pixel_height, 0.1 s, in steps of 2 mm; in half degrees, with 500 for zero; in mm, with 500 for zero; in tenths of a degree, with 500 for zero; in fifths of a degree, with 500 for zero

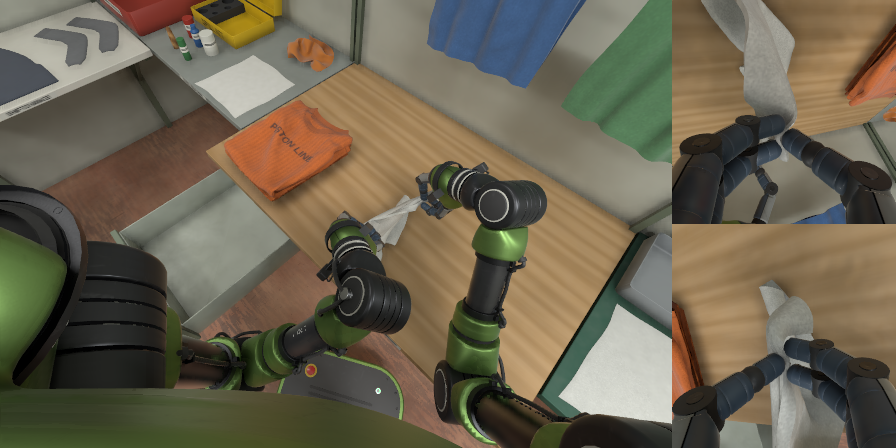R 207 563 387, -8 93 36, 55 35 -76, 0, tips 0 -8 142, 12 9 145, -12 9 144. L 54 528 288, 25 75 61, -68 -32 66, 0, tips 0 7 143, 12 -8 145, -12 -8 145. Base. Head 15 60. Camera 1557, 0 87 50, 100 0 0

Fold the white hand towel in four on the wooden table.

R436185515504500499500t500514493i500487494m500487495 L368219530503497501500t500484491i500514493m500514493 E500500
